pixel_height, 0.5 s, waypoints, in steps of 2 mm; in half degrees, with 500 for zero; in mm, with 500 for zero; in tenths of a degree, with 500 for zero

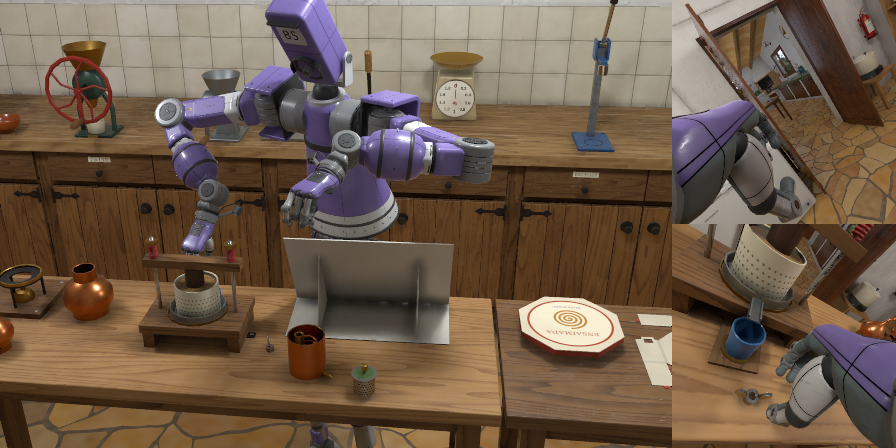R -398 1070 1927, 0 100 0, -47 0 -88, 36, tips 15 21 124, 24 73 126, 6 73 125, -10 40 66. L -102 747 1526, -27 90 -35, 47 44 76, 25, tips 16 -19 107, 17 -74 108, 6 -44 74, -10 -40 66. Base. Camera 1959, -1 43 90, 100 2 0

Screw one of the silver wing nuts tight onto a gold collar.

R207285422500497500499t500500500i500500500m500500500r500500499 L294228606500500500499t500500500i500500500m500499499r500500499 B500500500
